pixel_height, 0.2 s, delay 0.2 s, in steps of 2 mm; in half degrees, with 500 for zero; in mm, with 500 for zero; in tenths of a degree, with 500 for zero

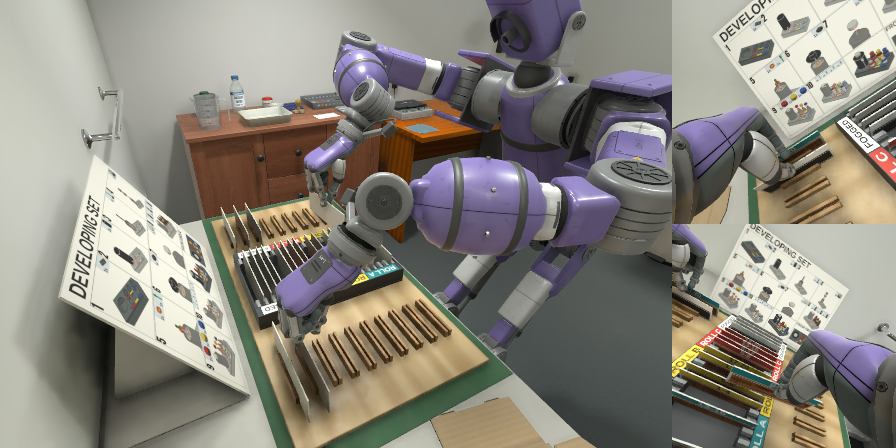R -24 353 667, -3 100 -7, -93 -5 -36, 0, tips 15 38 124, 17 50 125, 7 45 64, -10 43 56. L -42 398 356, 0 100 0, 90 0 45, 2, tips 15 -34 125, 16 -59 125, 7 -43 74, -10 -41 66. Base. Camera 1348, 0 52 85, 100 0 0

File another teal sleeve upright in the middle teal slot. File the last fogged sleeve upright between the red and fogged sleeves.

R357208497496505501500t503513496i501494497m500500500r500500500 L306335475499500500499t500499500i500500500m500500499r500499500 B500500500
